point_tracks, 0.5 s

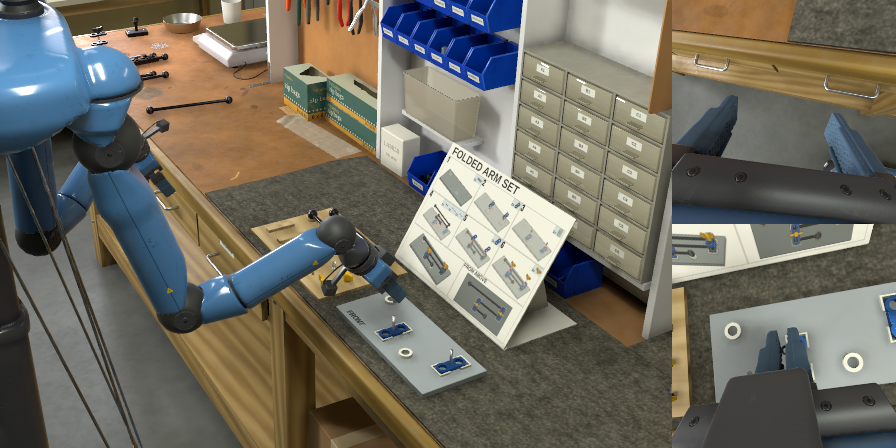R 124 139 1999, 55 53 65, 49 42 -76, 9. L -442 -116 2464, 27 46 85, 52 67 -53, 94. Base. Camera 1192, 0 -87 -48
0: (364.7, 261.7, 1.922)
1: (392.2, 288.0, 2.010)
2: (399.9, 294.9, 1.988)
10: (137.6, 151.7, 2.362)
11: (168.6, 191.3, 2.434)
12: (149.1, 162.0, 2.494)
base: (0.000, 0.000, 0.000)

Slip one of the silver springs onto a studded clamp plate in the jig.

0: (403.3, 287.2, 1.844)
1: (431.6, 314.7, 1.929)
2: (437.5, 319.8, 1.914)
10: (137.6, 151.7, 2.362)
11: (168.6, 191.3, 2.434)
12: (149.0, 162.0, 2.494)
